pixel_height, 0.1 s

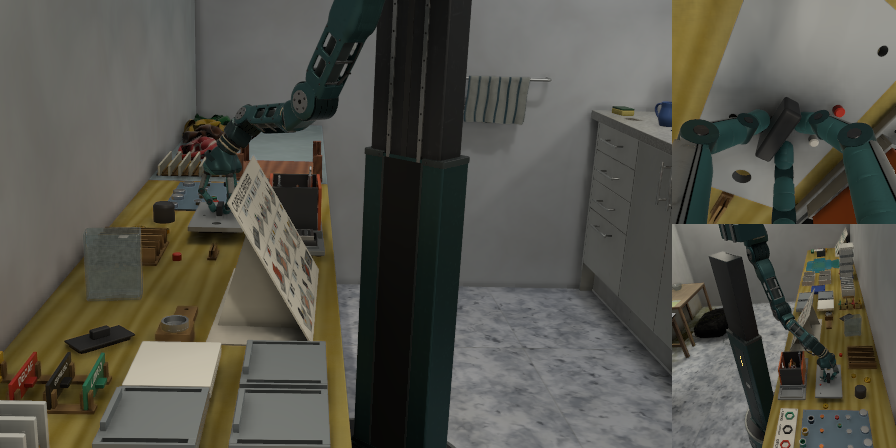R -281 559 2109, 0 100 0, 100 0 3, 24, tips 0 -24 153, 16 9 153, -17 10 153. Base. Camera 620, 1 27 96, 100 -3 0

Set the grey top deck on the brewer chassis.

R222206061500500500493t500500500i494497499m505497499 B500500500
